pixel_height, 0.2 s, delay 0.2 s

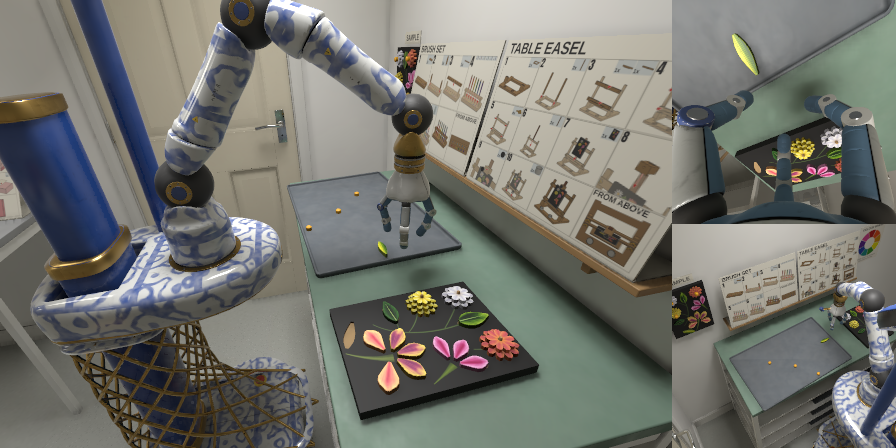R 133 371 607, 0 100 0, 71 0 -70, 64, tips 0 -47 147, 30 17 147, -33 19 147. Base. Camera 470, -3 49 87, 100 6 0

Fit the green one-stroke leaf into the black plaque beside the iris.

R391225096500504501474t500519500i492495500m509495500 B500500500
